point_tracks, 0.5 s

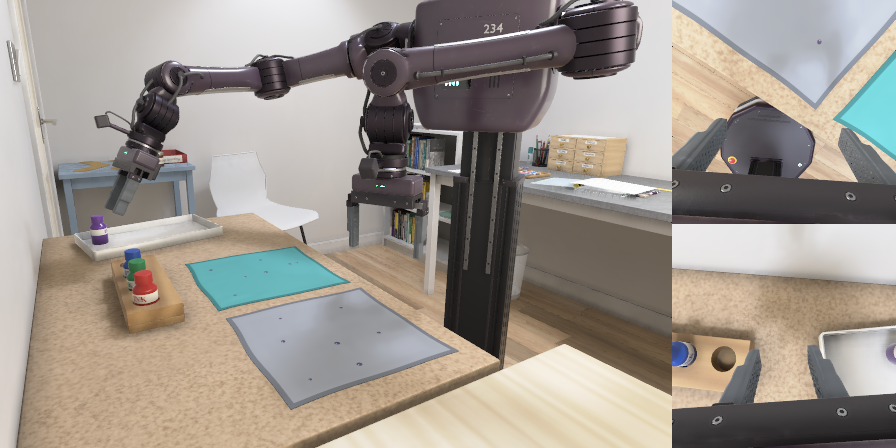R -442 -35 915, -37 92 -9, -65 -20 73, 45. L 85 36 786, 0 96 27, -86 -13 49, 110. Base. Camera 335, 0 -96 -27
0: (139.5, 151.1, 0.925)
1: (119.9, 208.2, 0.891)
2: (110.2, 202.7, 0.938)
10: (386.1, 174.6, 0.754)
11: (350.9, 237.9, 0.818)
12: (419.9, 249.7, 0.755)
base: (0.000, 0.000, 0.000)

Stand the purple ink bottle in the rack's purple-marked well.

0: (131.9, 146.5, 1.013)
1: (108.6, 197.6, 0.985)
2: (107.5, 192.3, 1.041)
10: (386.2, 174.7, 0.754)
11: (350.9, 238.0, 0.818)
12: (419.9, 249.8, 0.755)
